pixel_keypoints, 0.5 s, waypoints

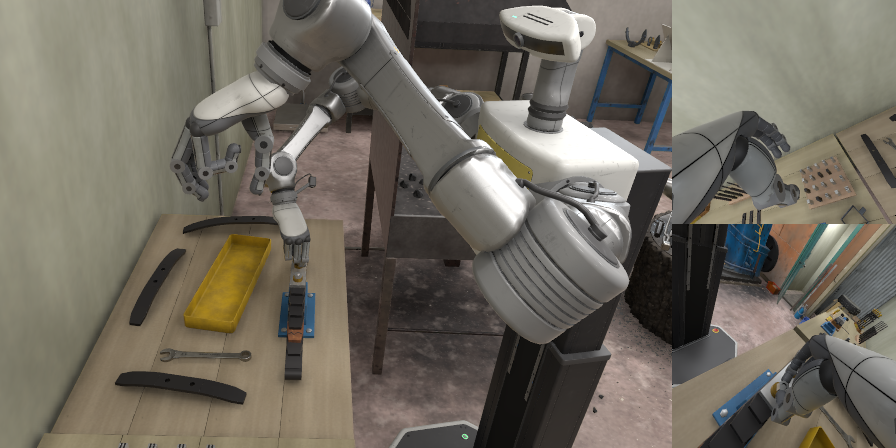R -95 93 1362, -5 85 52, 36 50 -79, 2, tips 18 38 122, 18 66 123, 7 47 75, -11 43 67. L -132 -49 678, -5 86 52, 98 -6 19, 49, tips 13 -18 134, 25 -83 135, 6 -83 135, -11 -44 71. Base. Camera 939, 5 -85 -52

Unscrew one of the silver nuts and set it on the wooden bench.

R462493498459556492464556505t501512496i502490496m500500495r500502494 L387296499421437500364441500t500500500i500500500m500500500r500500500 B500500499
